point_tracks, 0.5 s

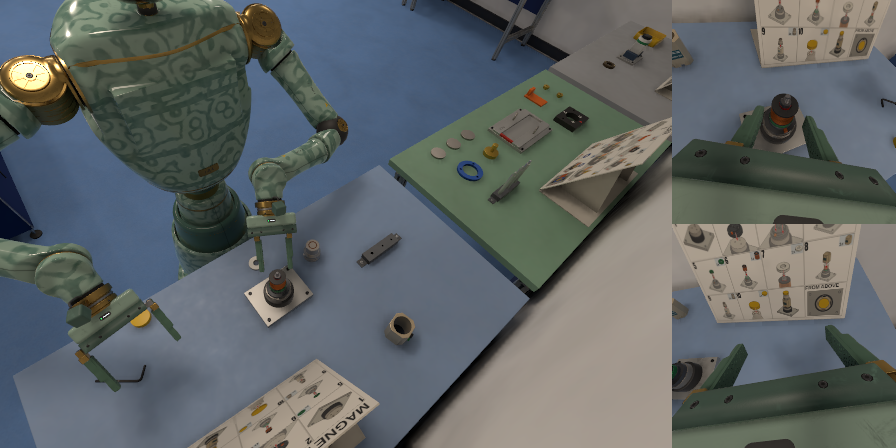R -351 248 634, 55 81 21, -67 57 -47, 110. L -142 97 815, 9 99 6, -98 9 -17, 55. Base. Camera 855, 10 -56 -82
0: (99.9, 307.8, 0.609)
1: (176.0, 331.8, 0.665)
2: (110.3, 385.3, 0.604)
10: (270.1, 213.6, 0.809)
11: (258.9, 265.9, 0.809)
12: (290.8, 262.2, 0.822)
base: (0.000, 0.000, 0.000)

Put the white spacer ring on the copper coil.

0: (99.9, 307.6, 0.609)
1: (176.0, 331.7, 0.665)
2: (110.3, 385.1, 0.604)
10: (256.7, 196.5, 0.888)
11: (231.3, 243.3, 0.882)
12: (282.4, 242.6, 0.898)
